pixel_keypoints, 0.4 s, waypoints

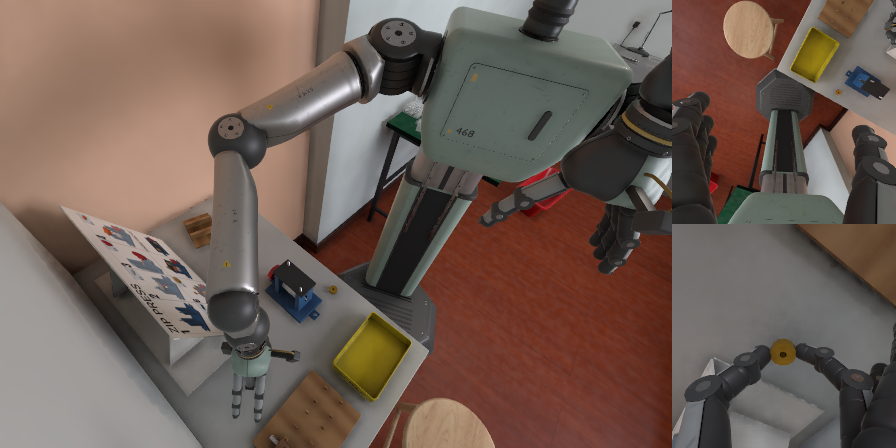R -182 327 713, -13 65 75, -3 75 -66, 21, tips 0 -21 145, 23 96 134, 0 17 146, -23 91 139. L 279 13 414, -12 64 76, -95 -29 9, 126, tips 0 76 145, 23 -74 147, 0 -74 147, -23 -74 147. Base. Camera 1560, 13 -64 -75

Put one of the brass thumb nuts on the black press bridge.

R423658478423682472428697491t500506498i500489507m500490497r500499501 L782405500 B500500500
